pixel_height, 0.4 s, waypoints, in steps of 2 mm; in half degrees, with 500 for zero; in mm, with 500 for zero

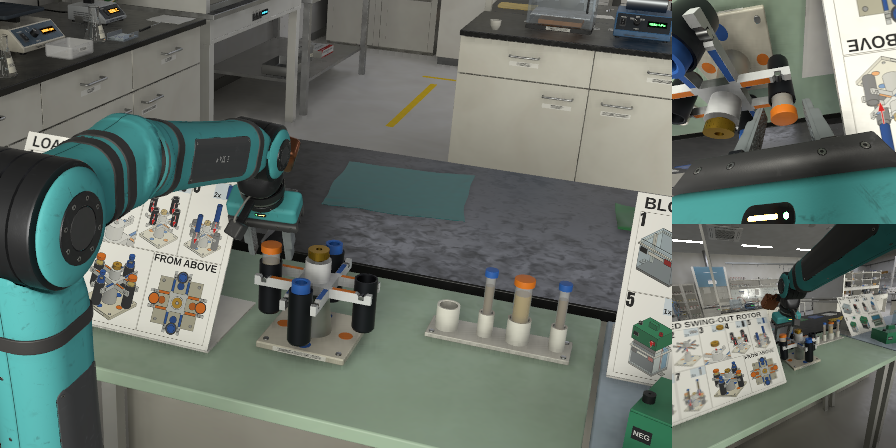R -71 626 1419, 10 90 43, -98 0 22, 50. Camera 1570, 2 38 93, 100 -6 0

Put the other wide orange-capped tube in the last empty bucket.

R271246473501500500500
